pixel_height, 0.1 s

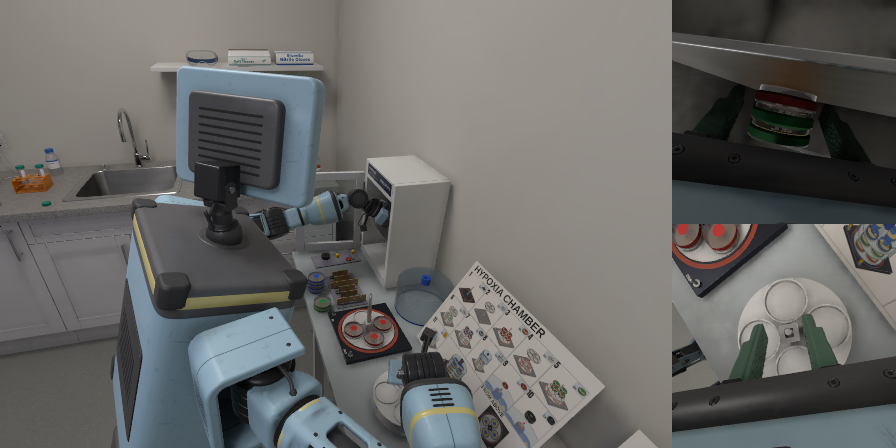R 189 735 578, 7 81 58, 99 2 -15, 37. L 269 642 1150, 87 48 -8, 9 1 100, 79. Base. Camera 850, 1 49 87, 100 -2 0

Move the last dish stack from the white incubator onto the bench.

R408377115 L405225208500500500475
